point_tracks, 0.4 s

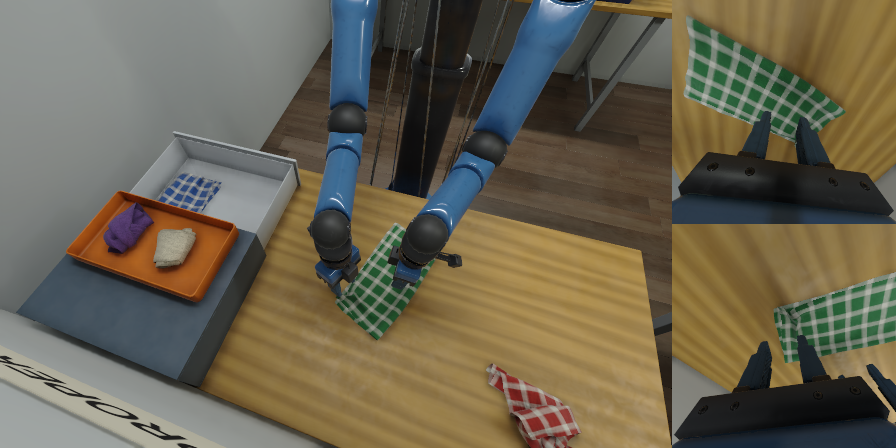R 17 145 802, 12 60 79, 68 -63 38, 38. L 159 129 815, -6 49 87, -33 81 -48, 37. Base. Camera 885, -4 -54 -84
0: (336.0, 256.8, 0.707)
1: (333.7, 290.9, 0.791)
2: (349.7, 274.4, 0.813)
10: (411.9, 255.5, 0.711)
11: (396.5, 285.5, 0.802)
12: (401.9, 265.1, 0.829)
base: (0.000, 0.000, 0.000)

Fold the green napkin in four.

0: (335.9, 256.8, 0.707)
1: (333.7, 290.9, 0.791)
2: (349.7, 274.3, 0.813)
10: (398.9, 283.8, 0.673)
11: (381.5, 309.8, 0.766)
12: (393.3, 290.2, 0.790)
base: (0.000, 0.000, 0.001)
